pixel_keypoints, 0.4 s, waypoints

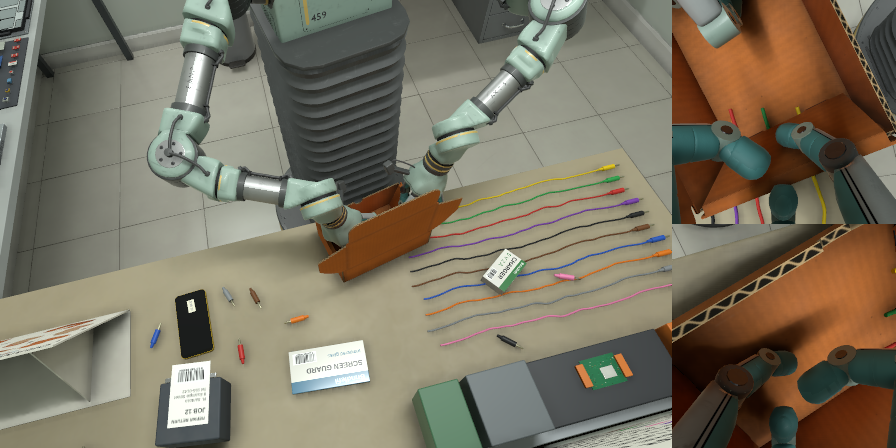R 49 41 1042, 35 37 86, 81 35 -48, 11, tips 0 3 144, 16 10 109, -17 9 108. L 163 -30 1028, -29 60 74, -44 -77 46, 11, tips 0 2 147, 17 -10 108, -16 -10 107. Base. Camera 944, -7 -49 -87

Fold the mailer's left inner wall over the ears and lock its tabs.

R501502515508523518525535511t500467512i500500500m500500500 L582439502568475516575494512t500493496i499500500m500500502 B500500500
